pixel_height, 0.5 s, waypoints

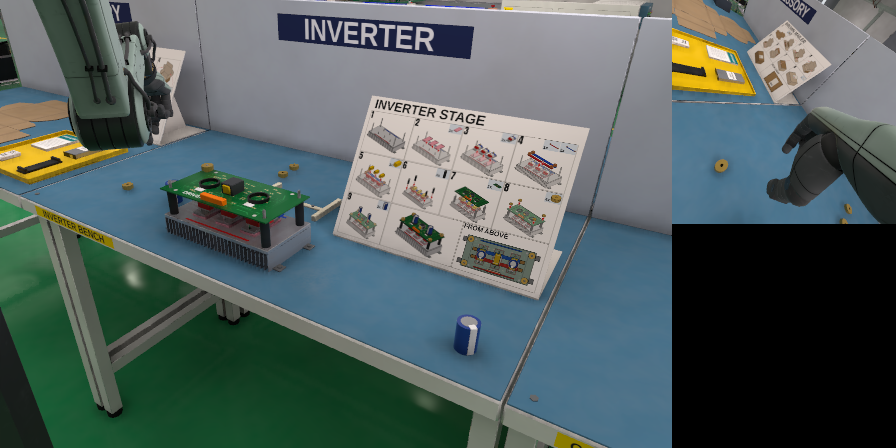R -445 371 1184, 0 100 3, -10 -3 99, 31, tips 19 21 149, 19 91 150, 8 52 89, -13 48 80. Base. Camera 517, 0 46 89, 100 0 0

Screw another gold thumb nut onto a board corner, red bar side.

R141128144501498500499t500500500i500500500m500500500r500500500 B500500500
